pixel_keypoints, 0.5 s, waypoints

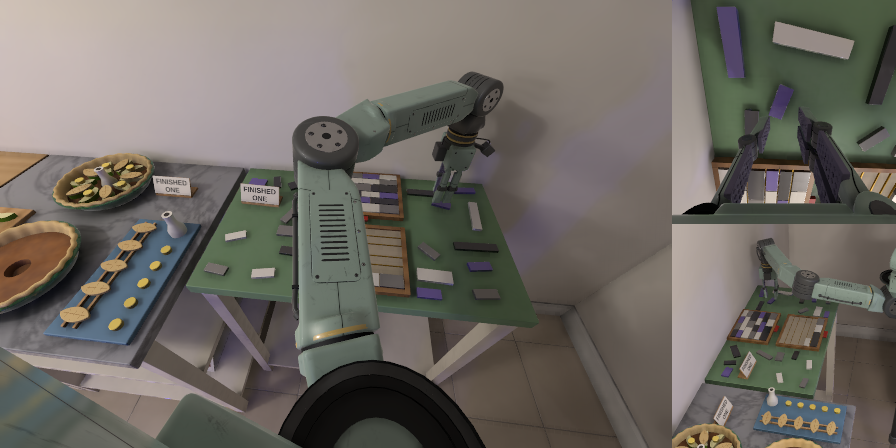R 279 -88 695, -1 70 72, -3 72 -70, 36. Base. Head 22 48. Camera 1314, 0 -67 -74

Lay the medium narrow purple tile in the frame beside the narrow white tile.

R644379564623424563630446562 B500500500
